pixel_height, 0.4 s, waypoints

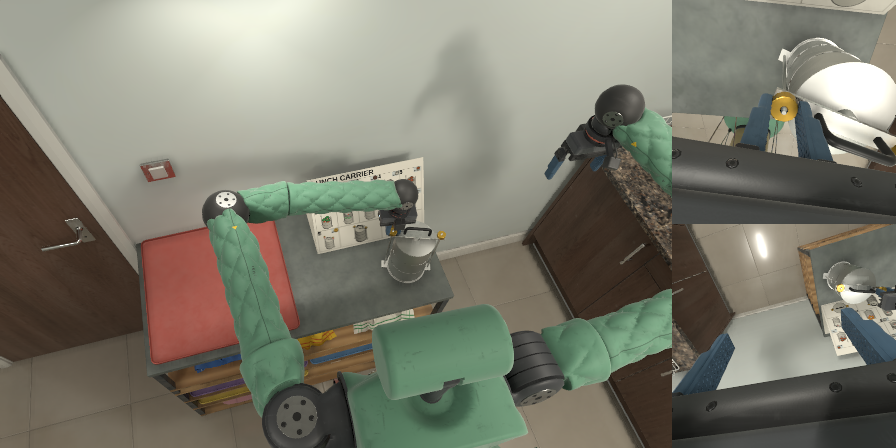R 593 917 700, 0 100 0, -97 0 -23, 110. L 226 1360 777, 0 100 0, 99 0 12, 25. Base. Camera 1611, 3 86 51, 100 -3 0

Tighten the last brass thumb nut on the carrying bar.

R572168694 L392229252500502500515 B500500500
